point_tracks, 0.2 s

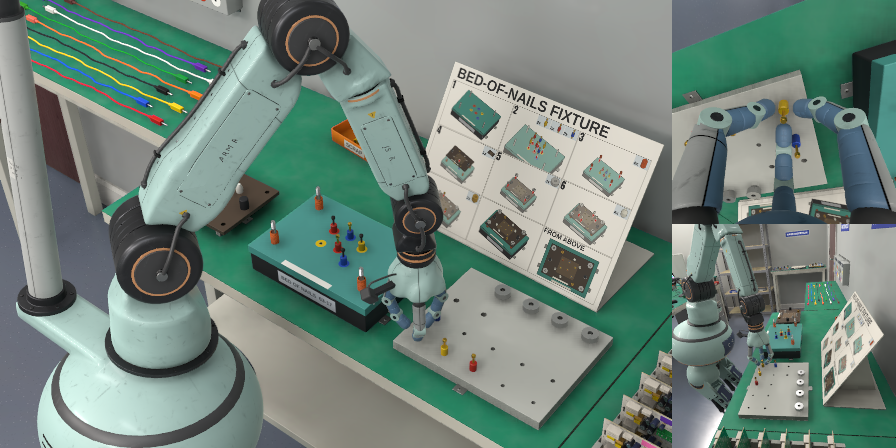R 131 164 1719, 5 77 64, -4 -64 77, 22, tips 0 -19 146, 16 10 146, -16 9 147. Base. Camera 2081, -5 -77 -64
0: (415.4, 269.4, 1.643)
1: (416.8, 333.1, 1.703)
2: (414.3, 314.9, 1.735)
3: (0.000, -0.019, 0.146)
4: (0.016, 0.010, 0.146)
5: (-0.016, 0.009, 0.147)
base: (0.000, 0.000, 0.000)

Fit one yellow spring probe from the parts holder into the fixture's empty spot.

0: (415.2, 274.6, 1.650)
1: (416.8, 337.9, 1.710)
2: (414.3, 319.6, 1.742)
5: (-0.017, 0.010, 0.146)
